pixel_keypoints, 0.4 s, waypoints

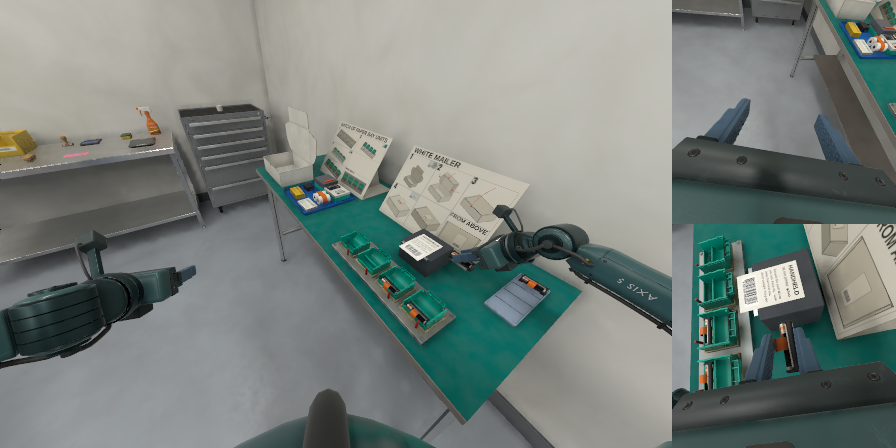R 339 86 601, -36 26 90, 85 -31 42, 26. L -347 104 456, -19 -1 98, 98 -12 18, 83. Base. Camera 546, 0 -81 -59

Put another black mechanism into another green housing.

R603513515565530516574523509 L286601500 B500500500
